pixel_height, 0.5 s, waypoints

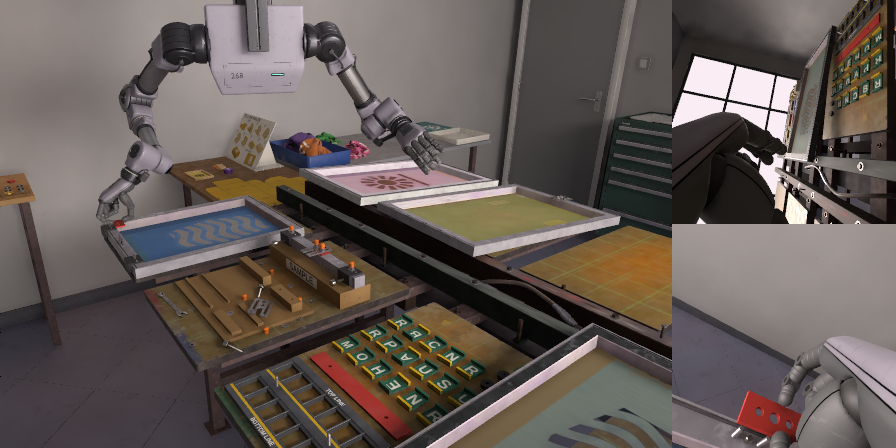R -664 576 1479, 3 100 -5, -91 0 -41, 13, tips 15 26 109, 22 63 110, 5 44 64, -12 42 58, -28 39 52. L 253 386 1407, 62 74 -28, 13 26 96, 96, tips 15 12 123, 26 -105 124, 5 -106 125, -16 -106 122, -40 -102 103. Base. Camera 668, 0 36 93, 100 0 0

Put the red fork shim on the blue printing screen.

R118228074500500500487t501505498i500495498m500500500r500500500l500500500 L427167282 B500500500
